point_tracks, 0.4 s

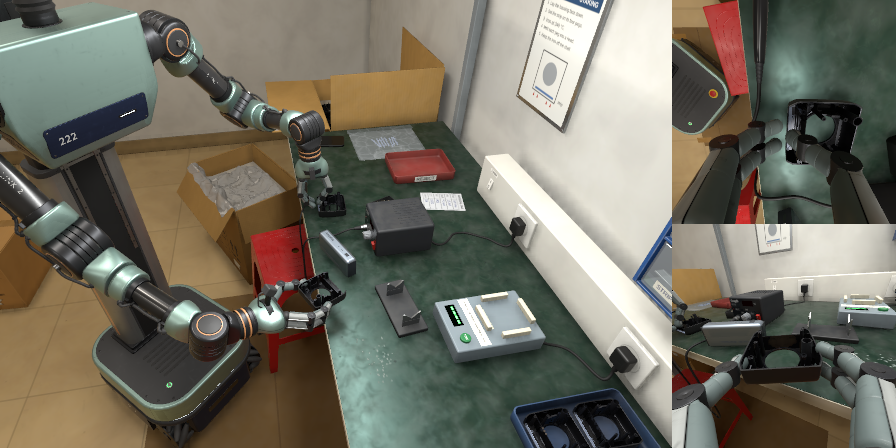R -49 159 924, 80 -21 56, 58 52 -62, 73, tips 0 -48 145, 12 42 147, -12 41 146. L -59 -67 1236, 7 76 64, 99 -11 3, 2, tips 0 10 145, 12 -9 146, -12 -9 146. Camera 773, -1 -77 -64
0: (262.8, 314.8, 0.856)
1: (300.9, 283.3, 0.953)
2: (324.4, 310.5, 0.895)
3: (0.000, -0.048, 0.145)
4: (0.012, 0.042, 0.147)
5: (-0.012, 0.041, 0.146)
10: (310.4, 164.6, 1.159)
11: (318.5, 199.5, 1.236)
12: (310.8, 200.3, 1.235)
13: (0.000, 0.010, 0.145)
14: (0.012, -0.009, 0.146)
15: (-0.012, -0.009, 0.146)

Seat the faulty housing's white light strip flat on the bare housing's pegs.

0: (262.9, 315.0, 0.856)
1: (302.7, 285.5, 0.948)
2: (322.6, 308.4, 0.899)
3: (0.000, -0.024, 0.142)
4: (0.012, 0.022, 0.144)
5: (-0.012, 0.022, 0.143)
10: (310.6, 167.4, 1.164)
11: (318.8, 202.0, 1.241)
12: (310.9, 202.8, 1.240)
14: (0.012, -0.010, 0.146)
15: (-0.012, -0.010, 0.146)
